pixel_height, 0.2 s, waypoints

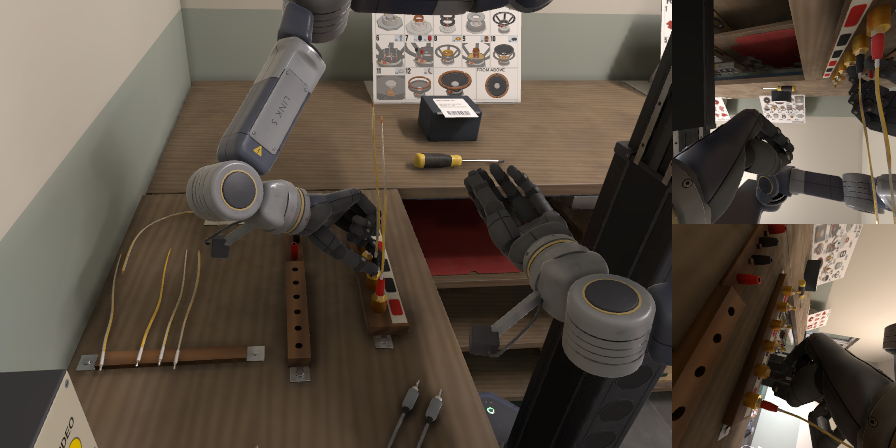R 64 427 553, 75 62 -22, 28 0 96, 8, tips 15 30 124, 15 64 125, 7 43 74, -10 40 66, -22 39 60. L 182 297 542, -46 -46 76, -39 -66 -64, 0, tips 15 -41 123, 22 -51 126, 4 -50 125, -12 -51 122, -27 -53 109. Base. Camera 493, 2 56 83, 100 -3 0

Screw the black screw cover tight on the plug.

R371258065500500500494t500504500i500496500m500500500r500500500l500500500 L476182196t500498499i499503499m500501500r500500500l500500500 B500500500
